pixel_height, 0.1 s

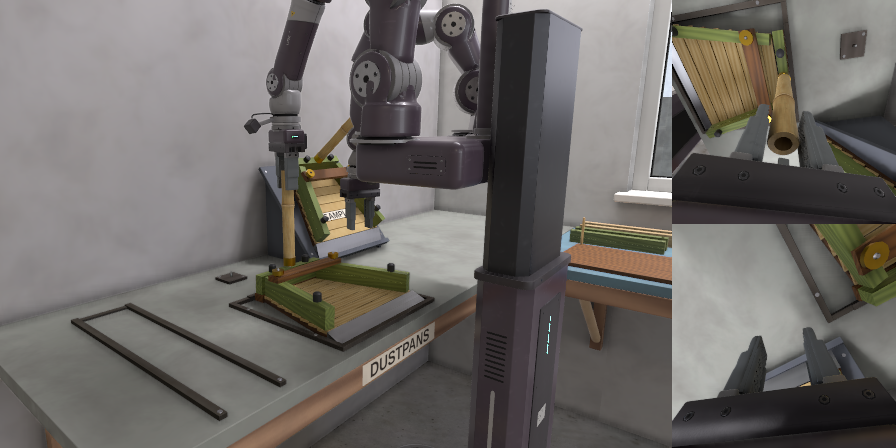R 62 253 1226, 0 100 0, -89 0 -46, 44. L -113 129 1085, 1 100 0, -50 0 86, 35. Base. Camera 388, 0 20 98, 100 0 0

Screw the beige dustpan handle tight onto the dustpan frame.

R359223134 L286183259499443501500 B500500500
